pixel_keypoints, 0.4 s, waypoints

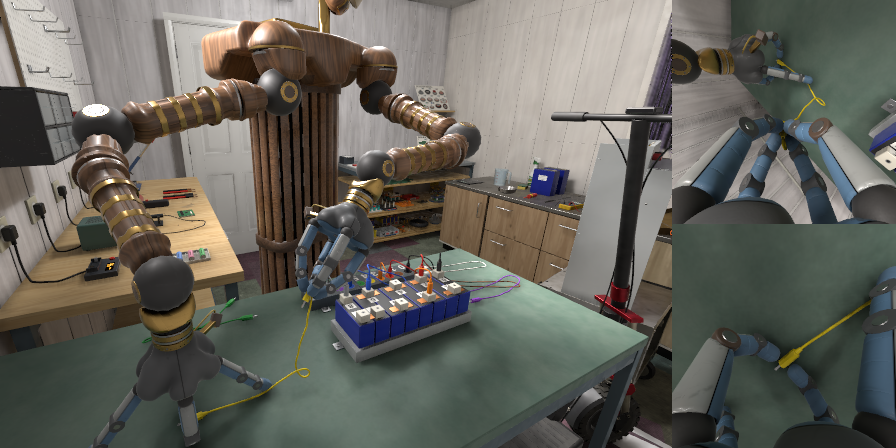R -262 355 582, -1 95 33, 51 29 -81, 23, tips 0 -21 163, 143 0 160, 0 21 163, -144 0 160. L -43 120 624, -45 84 -28, -23 19 95, 7, tips 0 12 179, 14 1 180, 0 -14 180, -12 -1 181. Base. Camera 529, 1 -94 -33

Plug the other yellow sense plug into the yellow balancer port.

R344716500352785493355806508t500506500i503500497m500494500r498500498 L505512499476592495478592505t500484491i479499487m500524486r524502484 B500500500
